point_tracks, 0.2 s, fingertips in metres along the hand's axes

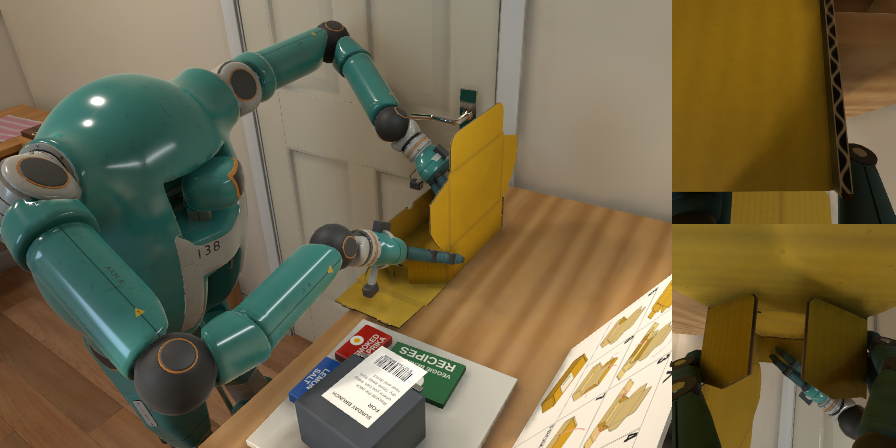R 145 47 1041, 64 5 77, -75 -15 64, 126, tips 0 -87 137, 12 83 141, -12 84 140. L 280 -43 1148, 70 70 -16, 62 -48 62, 21, tips 0 20 145, 12 -20 146, -12 -17 146. Base. Camera 1503, -9 -86 -51
0: (376.3, 247.7, 0.949)
1: (450.3, 256.4, 0.995)
2: (382.5, 241.8, 1.088)
3 thumb: (0.000, -0.087, 0.137)
4 index: (0.012, 0.083, 0.141)
5 middle: (-0.012, 0.084, 0.140)
10: (431.0, 160.9, 1.167)
11: (479.2, 197.1, 1.161)
12: (469.6, 206.4, 1.135)
13 thumb: (0.000, 0.020, 0.145)
14 index: (0.012, -0.020, 0.146)
15 middle: (-0.012, -0.017, 0.146)
base: (0.000, 0.000, 0.000)

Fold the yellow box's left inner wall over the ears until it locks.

0: (378.0, 246.0, 0.952)
1: (451.8, 254.7, 0.997)
2: (384.0, 240.3, 1.090)
3 thumb: (0.000, -0.074, 0.144)
4 index: (0.012, 0.073, 0.145)
5 middle: (-0.012, 0.075, 0.144)
10: (431.3, 161.4, 1.167)
11: (479.5, 197.5, 1.161)
12: (469.7, 207.0, 1.135)
13 thumb: (0.000, 0.021, 0.145)
14 index: (0.012, -0.018, 0.146)
15 middle: (-0.012, -0.019, 0.146)
